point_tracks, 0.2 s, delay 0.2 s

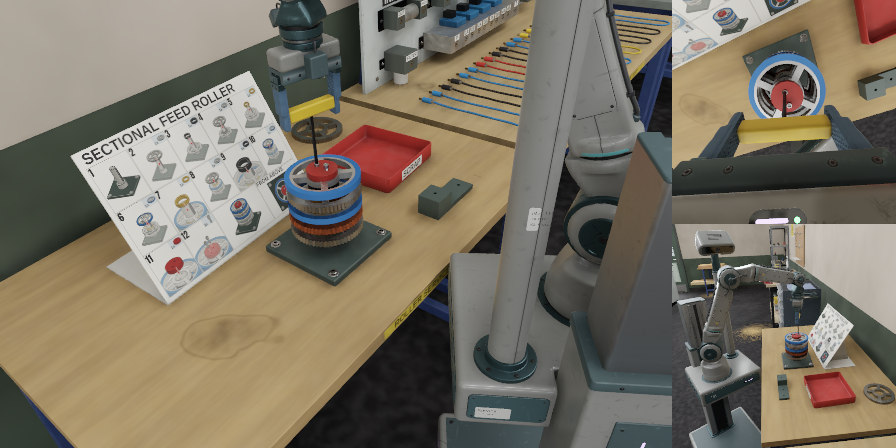R -43 -187 937, 7 80 60, 82 -39 42, 89. Base. Camera 682, -7 -80 -59
0: (302.0, 43.2, 0.865)
1: (282.0, 123.3, 0.914)
2: (335.6, 103.8, 0.960)
base: (0.000, 0.000, 0.000)

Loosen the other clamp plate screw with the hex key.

0: (302.5, 44.6, 0.866)
1: (307.4, 127.9, 0.896)
2: (312.8, 102.9, 0.976)
